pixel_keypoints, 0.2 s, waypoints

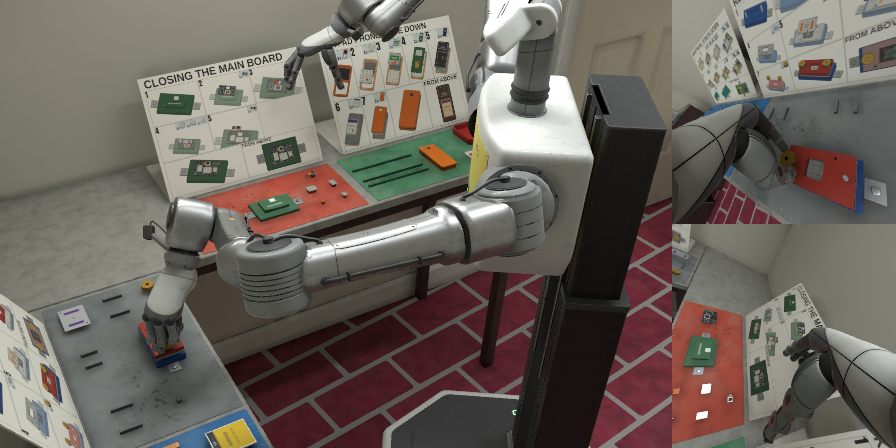R -50 -337 1947, -1 82 58, -100 -6 7, 104, tips 9 -10 133, 25 112 135, 7 113 135, -11 113 131. L -315 215 1496, -2 81 59, 30 -56 77, 13, tips 15 -30 134, 16 -72 135, 7 -46 79, -11 -44 71. Base. Camera 1096, 1 -81 -58

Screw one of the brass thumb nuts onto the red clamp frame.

R478221500t500500500 L323597501334666497328676504t503474491i504524491m500500497r500500497 B500500500
